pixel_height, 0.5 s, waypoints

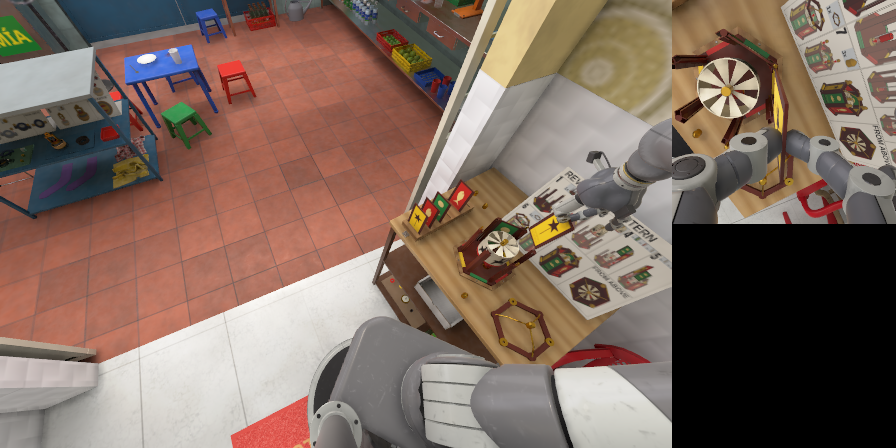R 621 596 377, 10 99 10, 100 -10 -1, 0, tips 0 -12 175, 30 95 176, 0 9 178, -30 94 176. Base. Camera 924, 0 86 51, 100 1 0

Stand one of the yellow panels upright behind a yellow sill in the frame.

R566219317t500508497i500500500m500486494r500500500 B500500500
